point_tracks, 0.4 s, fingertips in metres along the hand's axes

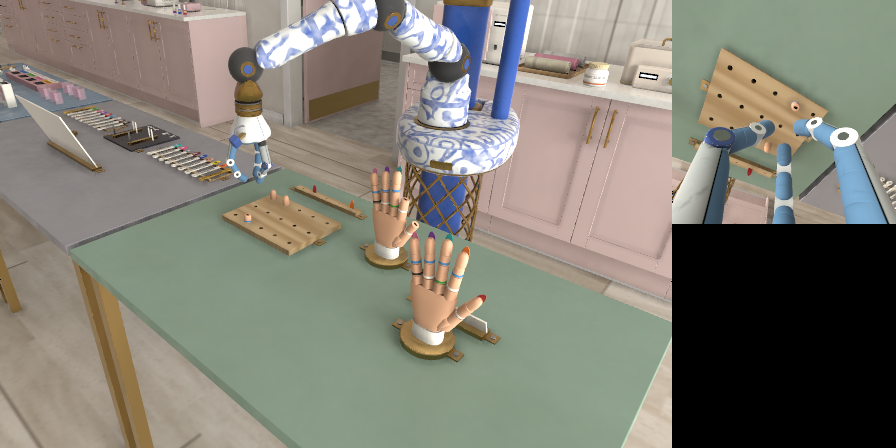R -195 -116 1174, -2 87 49, -75 -34 57, 26, tips 0 -21 146, 18 10 146, -18 10 146. Base. Camera 622, 2 -87 -49
0: (249.0, 124.9, 1.114)
1: (258.6, 176.8, 1.161)
2: (245.9, 171.3, 1.187)
3 thumb: (0.000, -0.021, 0.146)
4 index: (0.018, 0.010, 0.146)
5 middle: (-0.018, 0.010, 0.146)
base: (0.000, 0.000, 0.000)

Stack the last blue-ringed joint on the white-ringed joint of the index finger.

0: (241.1, 150.1, 1.156)
1: (250.4, 199.5, 1.202)
2: (238.5, 193.7, 1.228)
4 index: (0.019, 0.010, 0.146)
